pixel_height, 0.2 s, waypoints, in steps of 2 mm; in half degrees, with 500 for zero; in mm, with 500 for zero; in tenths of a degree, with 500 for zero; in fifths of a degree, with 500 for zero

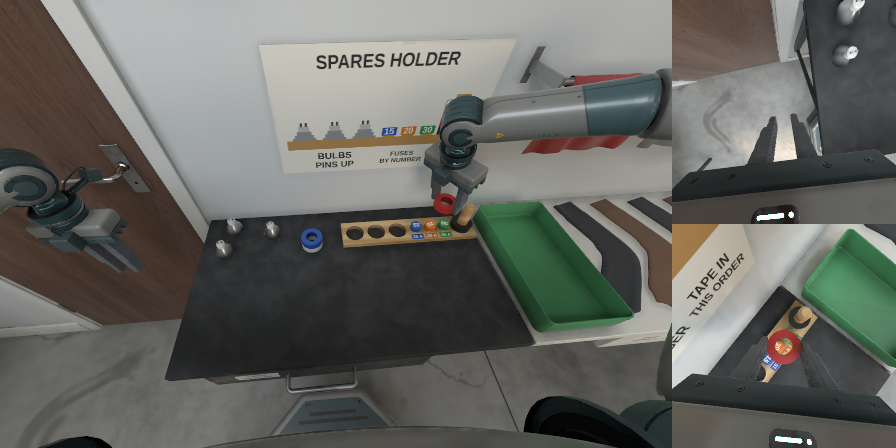R 293 485 482, 25 95 18, 57 0 -82, 59. L -472 510 303, 1 100 1, 100 -1 3, 26. Base. Head -4 50. Camera 1423, 0 77 64, 100 0 0

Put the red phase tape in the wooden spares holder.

R459198469499500500497 L128264456500501500500 B501500500 E501497
